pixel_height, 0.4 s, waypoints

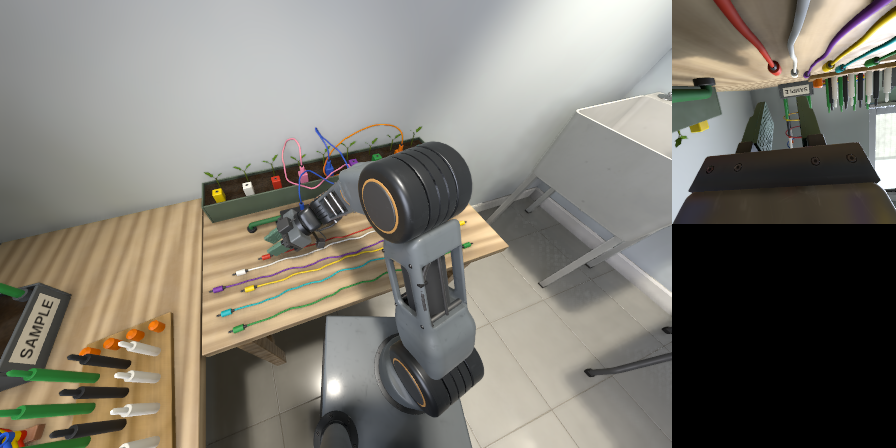R -175 536 331, -81 51 -29, 35 2 -94, 32. Base. Head 1 53. Camera 603, 0 80 60, 100 0 0

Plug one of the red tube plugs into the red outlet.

R272244064498502501500 B500500500
